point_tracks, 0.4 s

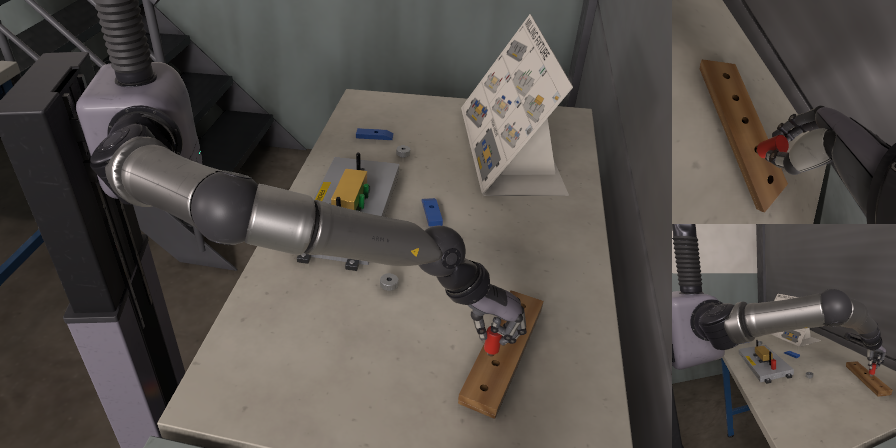R 245 171 964, 3 79 62, 99 4 -10, 16, tips 13 24 104, 21 53 105, 5 53 105, -8 36 47. Base. Camera 1700, -4 -79 -61
0: (504.0, 276.7, 0.890)
1: (481.7, 332.9, 0.966)
2: (505.1, 334.2, 0.963)
3: (0.013, 0.024, 0.104)
4: (0.021, 0.053, 0.105)
5: (0.005, 0.053, 0.105)
6: (-0.008, 0.036, 0.047)
base: (0.000, 0.000, 0.000)

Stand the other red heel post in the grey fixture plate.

0: (502.2, 272.8, 0.892)
1: (485.2, 329.8, 0.967)
2: (498.7, 330.4, 0.965)
3: (0.016, 0.051, 0.092)
4: (0.018, 0.038, 0.100)
5: (0.004, 0.040, 0.099)
base: (-0.016, 0.082, -0.063)
